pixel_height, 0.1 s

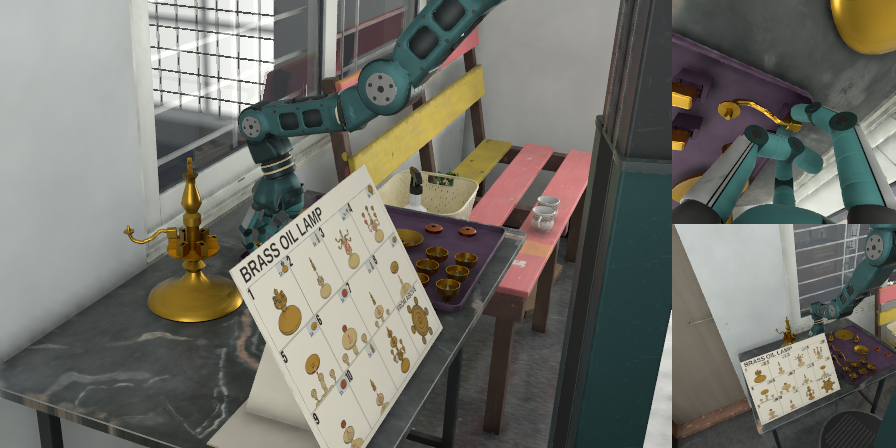R -119 681 1462, -27 96 12, -88 -29 39, 27, tips 0 30 106, 16 9 152, -16 9 152. Base. Camera 718, 1 40 92, 100 -3 0

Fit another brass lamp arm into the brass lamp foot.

R262245037500500500479t500500500i484491493m516491493 B500500500
